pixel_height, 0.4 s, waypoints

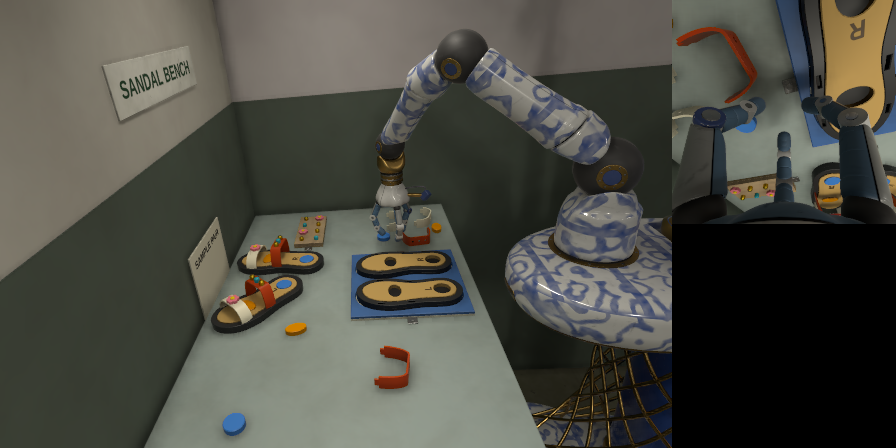R 112 573 1086, 1 100 0, -76 1 -65, 48, tips 0 -33 147, 28 16 147, -28 16 146. Base. Camera 638, -4 44 90, 100 9 0

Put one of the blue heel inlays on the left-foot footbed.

R383224050500525501501t500500500i500500500m500500500 B500500500
